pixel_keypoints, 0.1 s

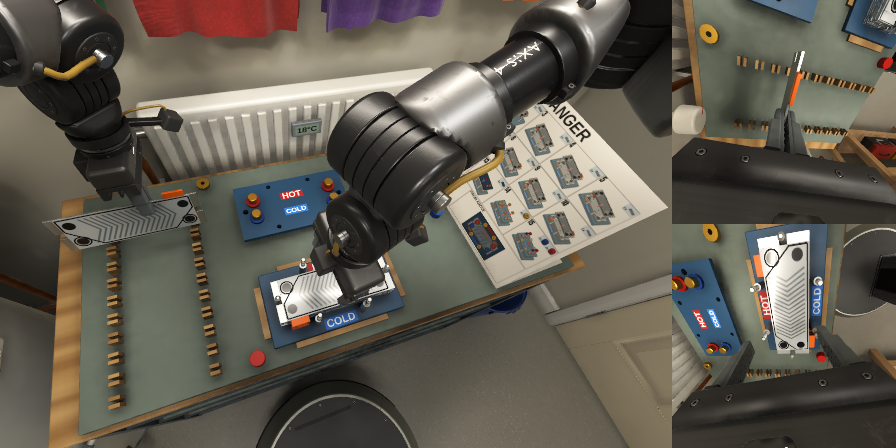R -6 71 501, -21 38 90, 41 87 -27, 88. L -310 -30 518, -5 63 78, 33 75 -58, 3. Base. Camera 638, 12 -47 -87

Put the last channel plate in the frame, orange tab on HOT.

R523530456477512452510606482 L277388440318499427318487427 B500500500
